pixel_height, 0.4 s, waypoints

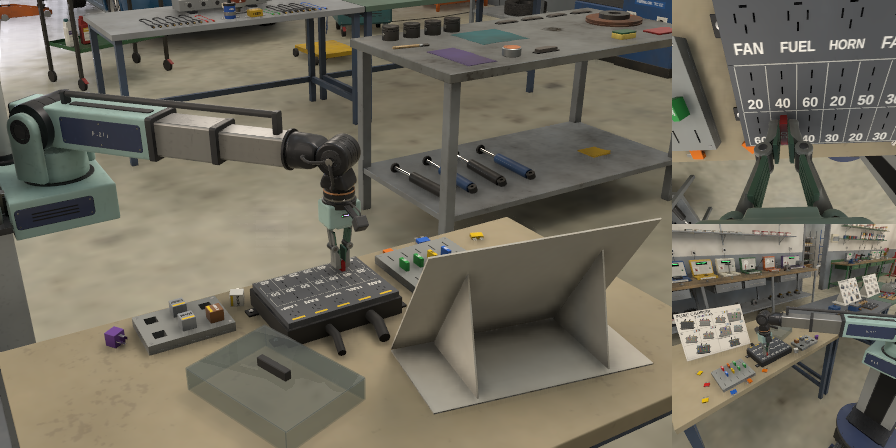R -6 741 1421, 0 100 0, -88 0 -47, 8. Base. Camera 812, -1 42 91, 100 2 0

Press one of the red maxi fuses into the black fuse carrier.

R339258073500500500512 B500500500
